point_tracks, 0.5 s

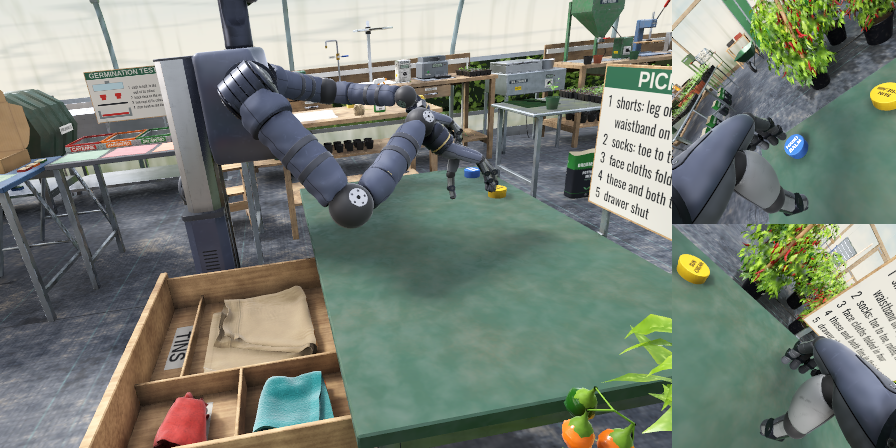R 347 -87 1140, 21 95 24, 98 -21 -1, 78, tips 14 0 124, 22 93 125, 4 93 125, -12 94 122, -27 91 108. L 382 -271 1535, 24 90 35, -96 27 -3, 77, tips 15 -1 125, 21 -93 126, 4 -93 126, -12 -94 122, -27 -95 107. Base. Camera 1317, -9 -92 -38
0: (463.4, 142.9, 1.111)
1: (451.2, 193.2, 1.140)
2: (488.6, 185.1, 1.139)
3: (0.014, 0.000, 0.124)
4: (0.022, 0.093, 0.125)
5: (0.004, 0.093, 0.125)
6: (-0.012, 0.094, 0.122)
7: (-0.027, 0.091, 0.108)
10: (439.6, 110.3, 1.493)
11: (431.8, 148.5, 1.534)
12: (458.5, 141.0, 1.537)
13: (0.015, -0.001, 0.125)
14: (0.021, -0.093, 0.126)
15: (0.004, -0.093, 0.126)
16: (-0.012, -0.094, 0.122)
17: (-0.027, -0.095, 0.107)
base: (0.000, 0.000, 0.000)

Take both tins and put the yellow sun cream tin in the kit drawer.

0: (471.2, 131.2, 1.184)
1: (462.0, 179.3, 1.203)
2: (494.8, 170.4, 1.216)
3: (0.014, 0.001, 0.124)
4: (0.021, 0.093, 0.125)
7: (-0.028, 0.095, 0.107)
10: (447.5, 106.3, 1.498)
11: (439.1, 144.4, 1.536)
12: (465.7, 137.5, 1.540)
13: (0.015, -0.001, 0.124)
16: (-0.013, -0.094, 0.122)
